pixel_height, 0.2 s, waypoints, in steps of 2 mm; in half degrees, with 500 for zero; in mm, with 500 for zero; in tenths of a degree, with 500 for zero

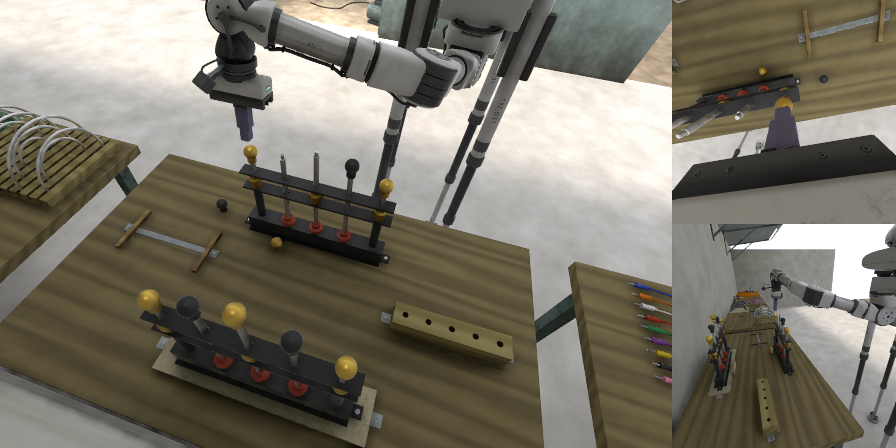R -165 432 578, -2 99 -12, -96 1 29, 0. Base. Camera 1556, 4 78 62, 100 -5 0

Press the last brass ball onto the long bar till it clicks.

R246133562 B500500500
